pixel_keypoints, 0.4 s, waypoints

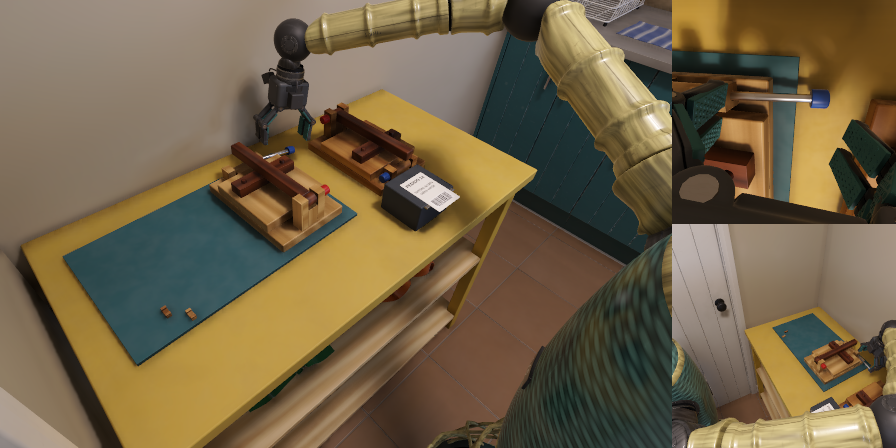R -132 -219 1029, -18 78 60, 84 -20 50, 104. Base. Camera 670, 4 -70 -71

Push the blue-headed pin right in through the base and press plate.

R454311514428386500464373519 B500500500
